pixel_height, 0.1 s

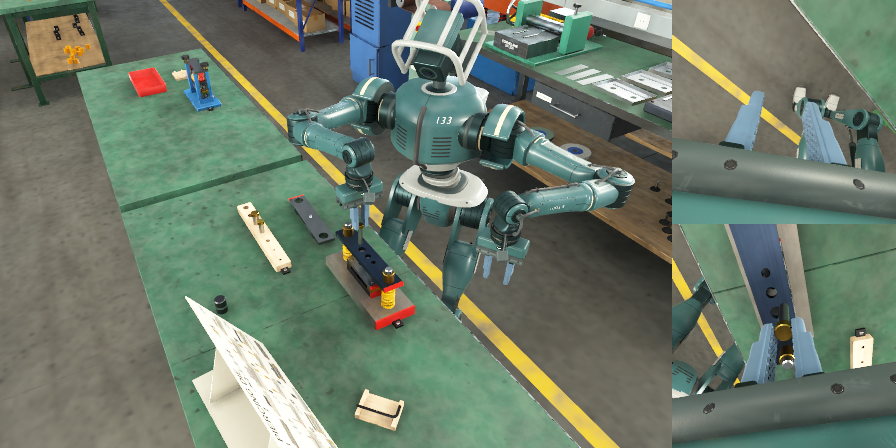R 30 830 1092, 1 100 1, -89 1 -46, 17. L 366 917 972, 0 100 0, -85 0 52, 40. Base. Camera 1067, -2 61 80, 100 4 0

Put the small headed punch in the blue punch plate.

R371230225499500500483 L496275150 B500500500
